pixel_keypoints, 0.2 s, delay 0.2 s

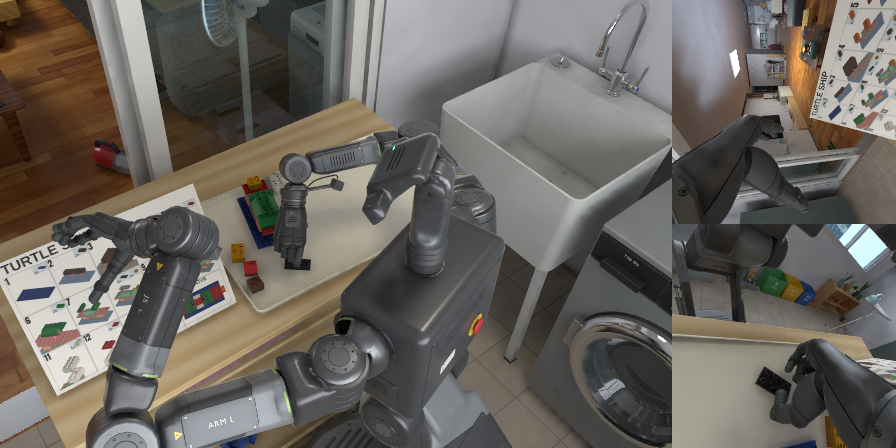R -94 81 1549, -5 70 72, -4 72 -70, 16, tips 16 24 107, 17 68 108, 7 44 74, -10 40 66, -21 39 59. L -404 70 1012, -73 65 20, 51 72 -46, 96, tips 15 12 123, 21 -106 124, 4 -106 125, -13 -107 122, -28 -104 102. Base. Camera 1201, 4 -70 -72

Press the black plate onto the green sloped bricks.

R461501503462545502460558505t501501500i500501500m500500500r500501499l500500500 L298491500260605500236524500 B500500500
